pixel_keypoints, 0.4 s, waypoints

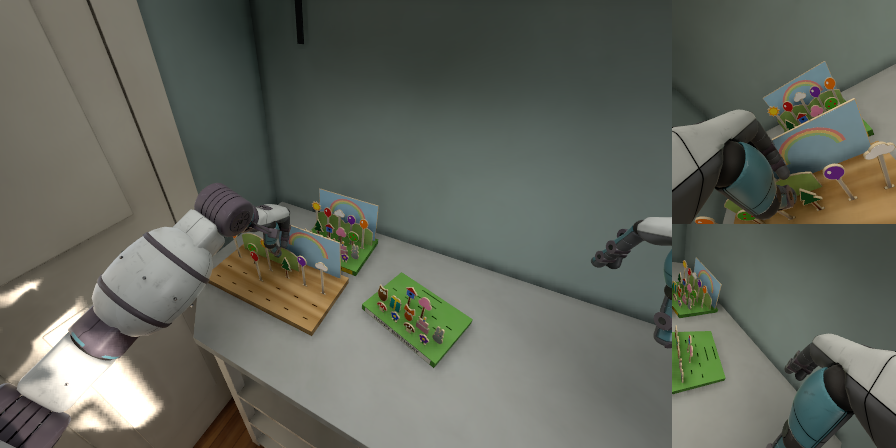R 444 102 461, 0 79 61, 13 -60 79, 119, tips 21 -14 152, 30 130 154, 6 130 155. L -148 60 820, 4 72 69, -32 67 -67, 3, tips 21 -42 154, 24 -75 155, 9 -54 93. Base. Head 7 37. Camera 684, 0 -79 -61

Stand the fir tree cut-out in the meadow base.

R848506500 L440509538447558538448551531t500500500i500500500m500500499 B500500500
